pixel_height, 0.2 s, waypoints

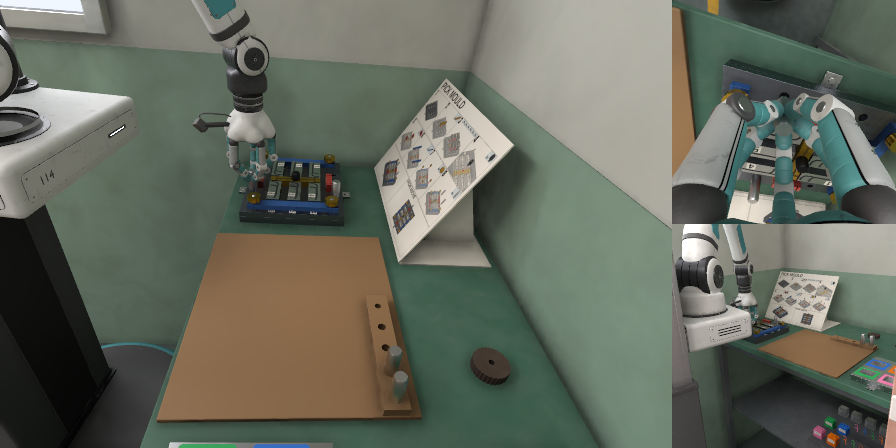R -157 421 800, 0 100 0, 58 0 82, 14, tips 0 -14 146, 13 -4 146, 9 12 146, -9 12 146, -14 -5 146. Base. Camera 502, 4 56 83, 100 -8 0

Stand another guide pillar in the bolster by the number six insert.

R250173081500500500486t500519488i476507483m483478481r516480483l526508481 B500500500
